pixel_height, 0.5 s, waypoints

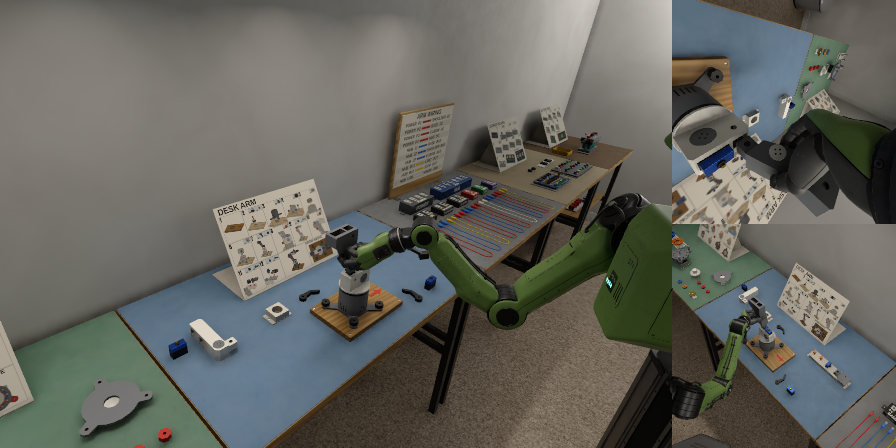R 74 589 961, -60 33 73, -63 37 -68, 33, tips 15 21 124, 23 68 125, 6 70 125, -10 43 56. Base. Camera 826, 3 46 89, 100 -6 0

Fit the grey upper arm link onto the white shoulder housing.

R349254229500500500486t502535488i498483495m499483494r500500500 B500500500
